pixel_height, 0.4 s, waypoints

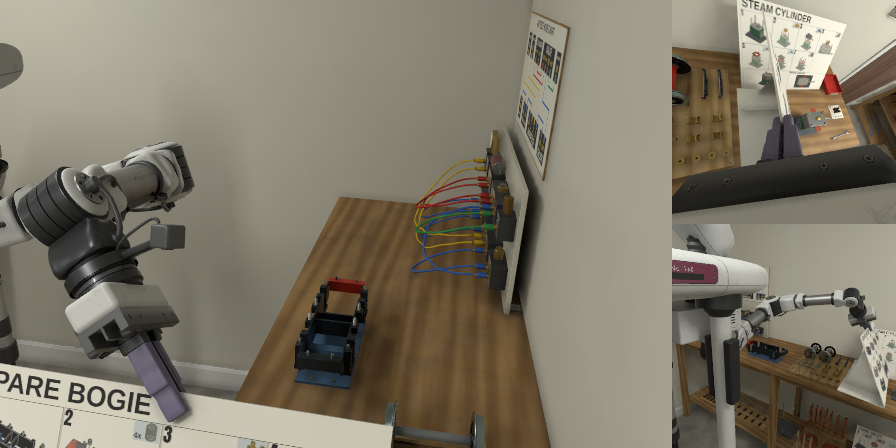R -134 378 481, 57 67 -47, -17 -47 -87, 3. Base. Camera 717, 1 37 93, 100 -4 0

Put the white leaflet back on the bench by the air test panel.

R165325362533535481498 B500500500
